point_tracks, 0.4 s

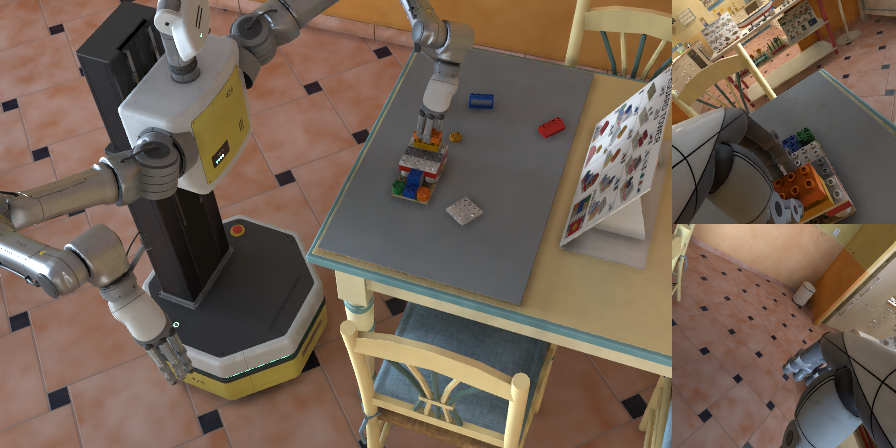R -310 227 1548, 7 62 78, 64 57 -51, 104, tips 9 -10 133, 25 112 135, 7 113 135, -11 113 131. L 226 -230 2083, 0 63 78, 33 -73 59, 25, tips 15 -29 134, 27 -70 136, 8 -72 135, -11 -47 61. Base. Camera 1608, -7 -62 -78
0: (149.4, 311.5, 1.455)
1: (147.3, 325.8, 1.580)
2: (183.9, 369.4, 1.517)
3: (0.009, -0.010, 0.133)
4: (0.025, 0.112, 0.135)
5: (0.007, 0.113, 0.135)
6: (-0.011, 0.113, 0.131)
10: (431.4, 92.6, 1.989)
11: (429.4, 123.0, 2.096)
12: (424.4, 135.4, 2.069)
13: (0.015, -0.029, 0.134)
14: (0.027, -0.070, 0.136)
15: (0.008, -0.072, 0.135)
16: (-0.011, -0.047, 0.061)
base: (0.000, 0.000, 0.000)

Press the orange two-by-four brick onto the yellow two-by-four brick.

0: (149.5, 311.4, 1.455)
1: (147.4, 325.7, 1.580)
2: (184.0, 369.4, 1.517)
10: (431.6, 95.4, 1.997)
11: (428.7, 127.6, 2.099)
12: (425.4, 136.0, 2.081)
13: (0.018, -0.060, 0.123)
14: (0.024, -0.053, 0.131)
15: (0.006, -0.059, 0.129)
